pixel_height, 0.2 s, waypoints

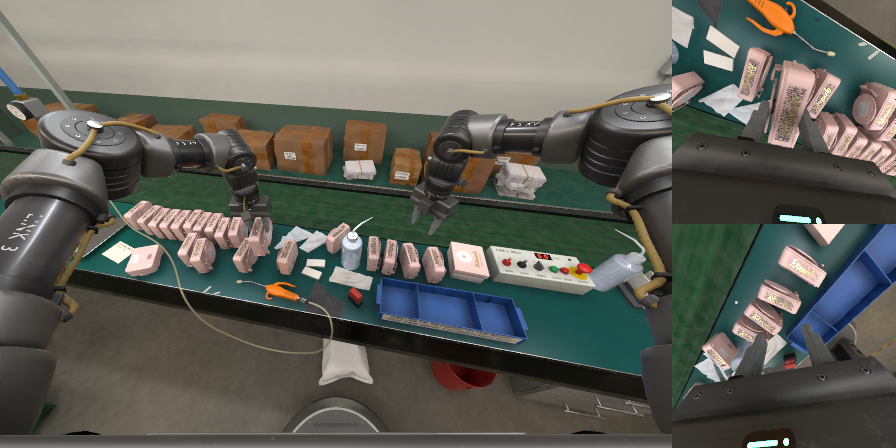R 265 490 471, 0 100 0, 63 0 -78, 50. L -254 541 506, 0 100 0, -100 0 -1, 41. Base. Head 0 46. Camera 744, 0 72 70, 100 0 0

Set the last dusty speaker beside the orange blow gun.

R422224254 L258227200500517500494 B500500500
